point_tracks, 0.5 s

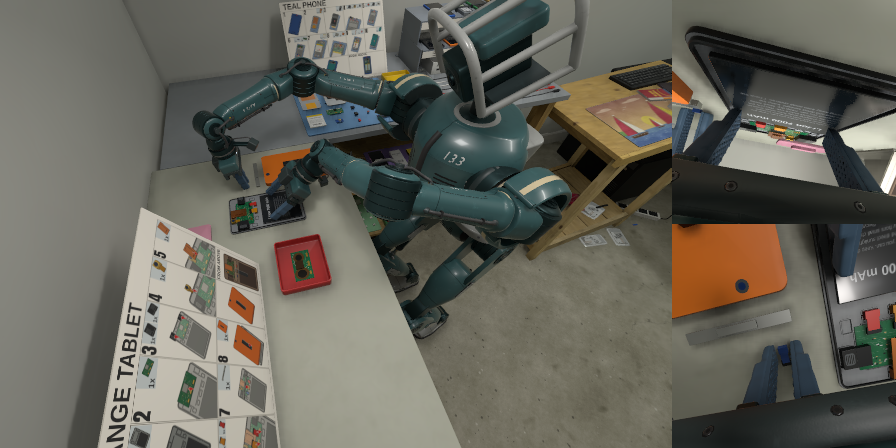R -277 -125 924, 19 57 80, 25 76 -60, 15. L -178 -60 860, -72 56 41, 26 76 -59, 86. Base. Camera 1516, -1 -61 -79
0: (225.0, 151.7, 0.828)
1: (243.5, 177.9, 0.934)
2: (244.2, 185.7, 0.913)
10: (300.4, 175.2, 0.811)
11: (274.8, 215.9, 0.829)
12: (269.6, 188.8, 0.892)
base: (0.000, 0.000, 0.000)

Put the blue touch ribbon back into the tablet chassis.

0: (224.1, 150.6, 0.825)
1: (242.9, 178.6, 0.927)
2: (243.3, 183.1, 0.915)
10: (300.4, 176.8, 0.816)
11: (275.5, 217.6, 0.835)
12: (270.4, 190.8, 0.899)
